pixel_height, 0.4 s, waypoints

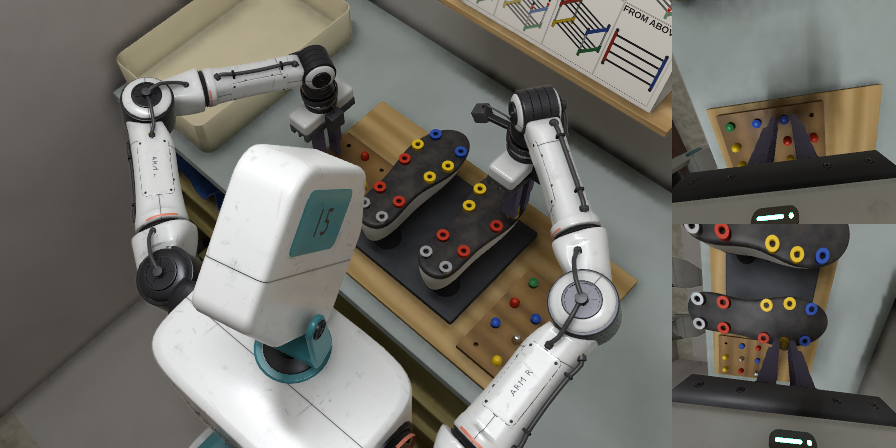R 213 1154 718, 0 100 0, 71 0 70, 16. L -122 1293 949, 0 100 0, 71 0 71, 25. Base. Camera 1344, -7 85 52, 100 8 0

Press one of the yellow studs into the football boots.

R514206183500500500484 L329156040500500500500 B500500500
